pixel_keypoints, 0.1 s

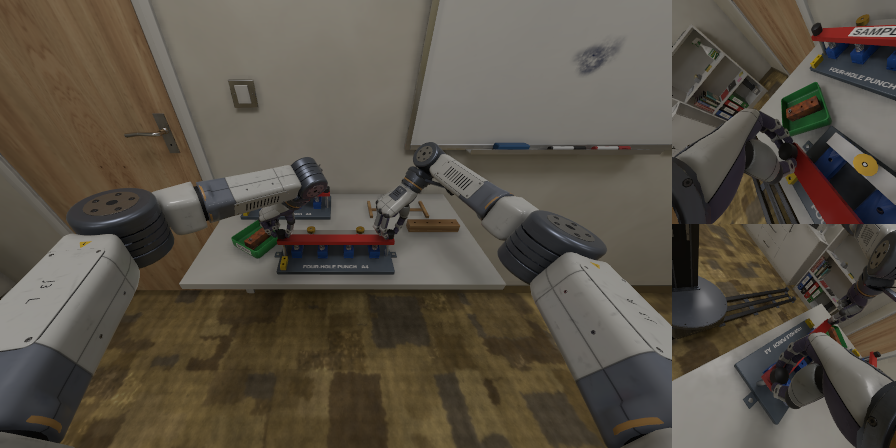R 156 24 669, 0 79 62, -91 25 -32, 20, tips 15 27 124, 23 63 125, 6 62 125, -10 41 56, -21 41 51. L -159 25 670, 0 79 62, 96 17 -21, 20, tips 15 -28 124, 24 -63 126, 6 -64 125, -9 -41 57, -21 -41 52. Base. Head 0 38. Camera 528, 0 -79 -62

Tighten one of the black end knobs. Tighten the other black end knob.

R559458498557510490548511507t502517495i499493498m500493497r499501499l500501500 L438457496448513495441508499t500488497i498507498m500506497r499498499l500500500 B500500500
